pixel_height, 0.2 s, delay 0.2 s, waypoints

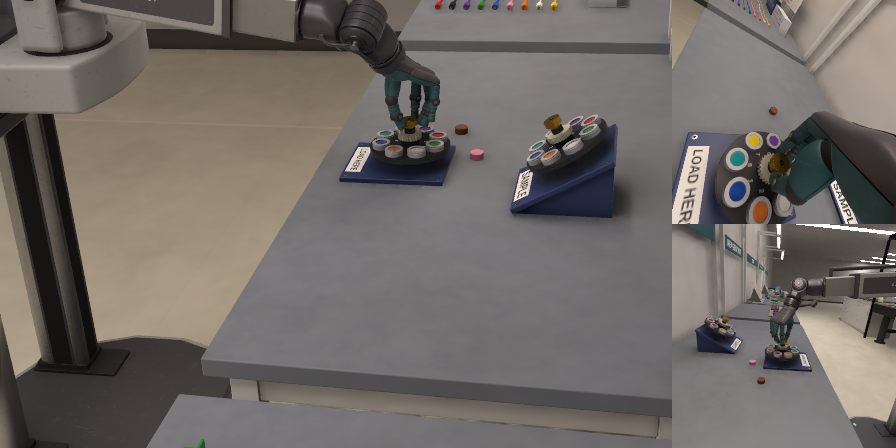R 83 739 1857, -2 100 0, 78 1 63, 22, tips 14 27 122, 22 65 123, 4 64 123, -12 58 119, -28 60 108. Base. Camera 831, -3 45 89, 100 7 0

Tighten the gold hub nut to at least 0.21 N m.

R409118092498598500485t503512497i499490498m500498500r500500500l500500500 B500500500
